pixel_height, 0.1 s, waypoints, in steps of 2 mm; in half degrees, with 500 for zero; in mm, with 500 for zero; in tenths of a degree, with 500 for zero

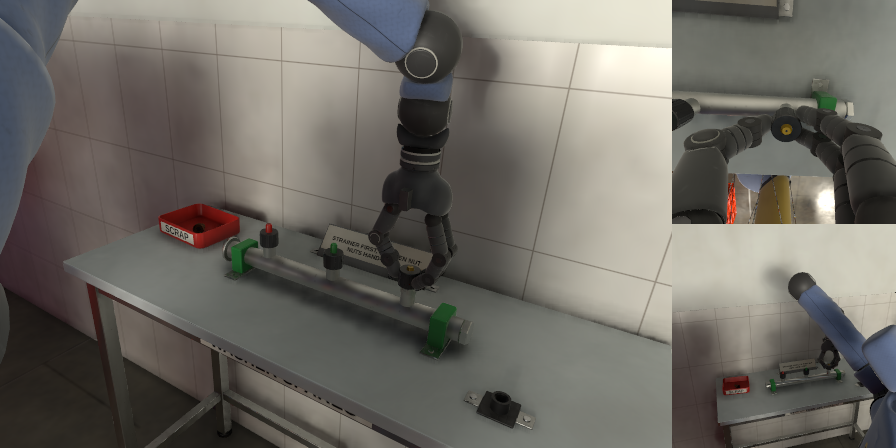R 134 380 699, 0 100 -1, 85 -1 -53, 26, tips 0 -24 176, 15 24 177, -15 24 178. Base. Camera 1293, 1 40 92, 100 -4 0

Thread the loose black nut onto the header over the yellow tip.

R407274453501500499484t500511496i500492497m500491497 B500500500
